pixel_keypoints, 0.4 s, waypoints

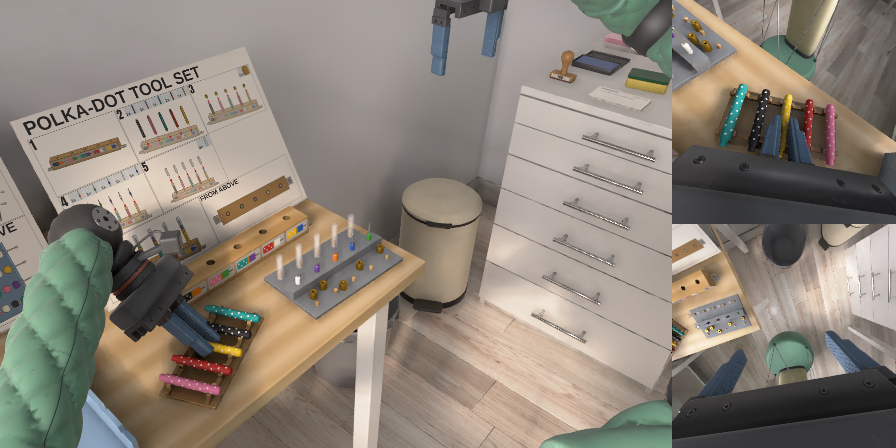R 198 -257 885, 0 81 59, 76 -38 53, 110. L -178 161 789, 68 69 26, -27 56 -78, 11. Camera 620, 1 -81 -59

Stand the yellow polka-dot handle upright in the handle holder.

R638134500599265500653236500 L302572486365668492372652482
